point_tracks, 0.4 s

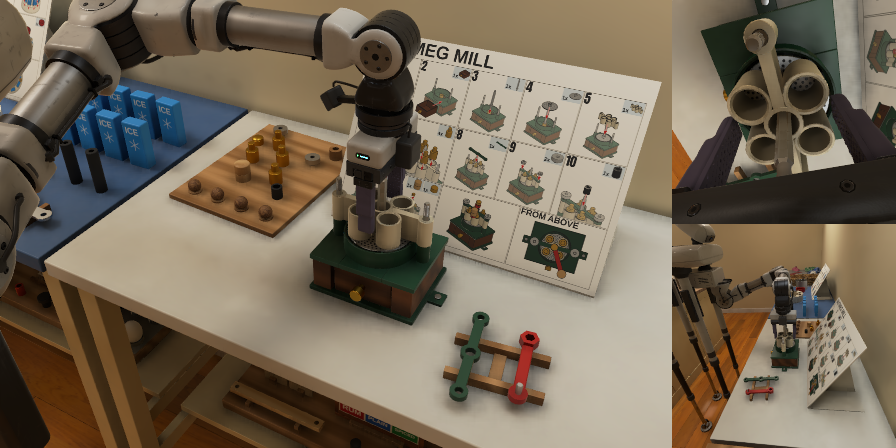R 60 -24 889, 1 80 60, 48 -53 70, 77. Base. Camera 645, -1 -80 -60
0: (382.7, 125.3, 0.818)
1: (363.6, 224.3, 0.855)
2: (395.4, 187.3, 0.923)
base: (0.000, 0.000, 0.000)

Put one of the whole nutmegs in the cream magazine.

0: (355.3, 71.0, 0.804)
1: (337.4, 174.2, 0.842)
2: (371.6, 140.3, 0.910)
